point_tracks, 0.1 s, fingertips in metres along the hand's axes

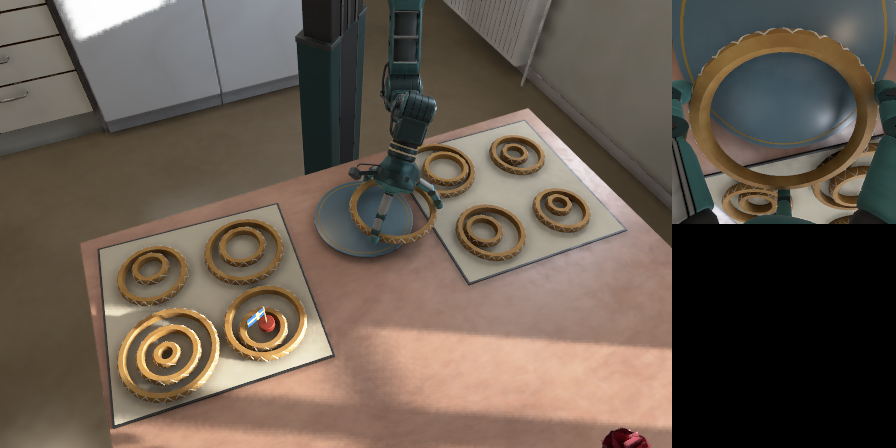R 130 -34 1204, 0 63 78, 45 -69 56, 148, tips 0 -104 139, 89 52 141, -89 51 141. Base. Camera 948, 0 -63 -78
0: (397.0, 170.6, 1.111)
1: (377.1, 234.0, 1.157)
2: (405.9, 183.9, 1.252)
3 thumb: (0.000, -0.104, 0.139)
4 index: (0.089, 0.052, 0.141)
5 middle: (-0.089, 0.051, 0.141)
base: (0.000, 0.000, 0.000)

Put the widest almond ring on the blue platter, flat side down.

0: (380.3, 167.3, 1.099)
1: (358.7, 230.5, 1.147)
2: (393.2, 181.8, 1.238)
3 thumb: (0.000, -0.097, 0.142)
4 index: (0.079, 0.045, 0.147)
5 middle: (-0.080, 0.047, 0.146)
